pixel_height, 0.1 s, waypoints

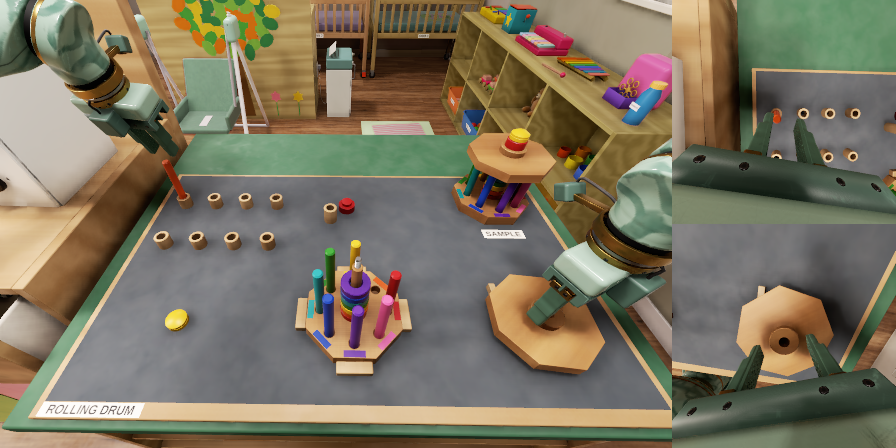R 302 367 196, -1 100 0, 91 0 41, 60. L -312 285 461, 7 94 33, 98 0 -22, 30. Base. Head 0 46. Camera 440, 0 73 69, 100 0 0

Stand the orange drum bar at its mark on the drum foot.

R556304074 L160150144500500500500 B500500500 E503500
